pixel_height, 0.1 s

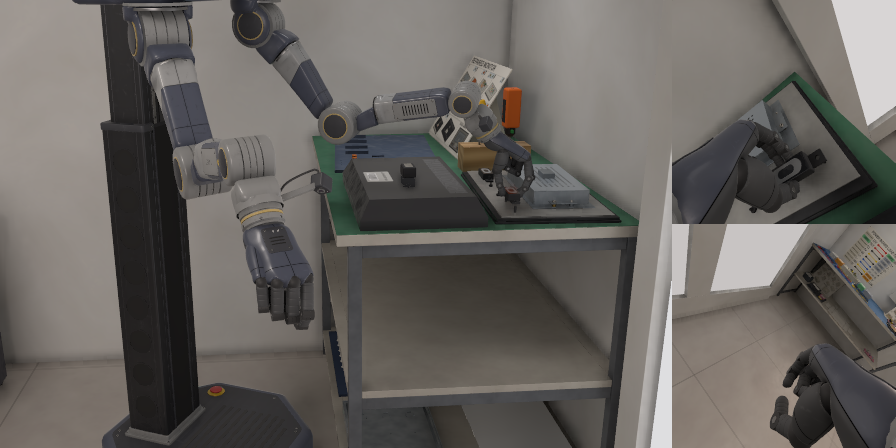R -63 448 973, 0 100 0, 43 0 -90, 4, tips 18 33 106, 18 61 108, 7 43 74, -10 40 66, -22 39 60. L 397 470 1749, 0 100 -1, -100 0 -3, 23, tips 15 -27 124, 23 -64 125, 6 -65 125, -10 -43 56, -22 -42 51. Base. Camera 525, 0 30 95, 100 1 0

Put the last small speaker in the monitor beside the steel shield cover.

R291325077500500500501t500500500i500500500m500500500r500500500l500500500 L511192050499500500485t502480495i499511496m500509496r500500500l501500500 B500500500
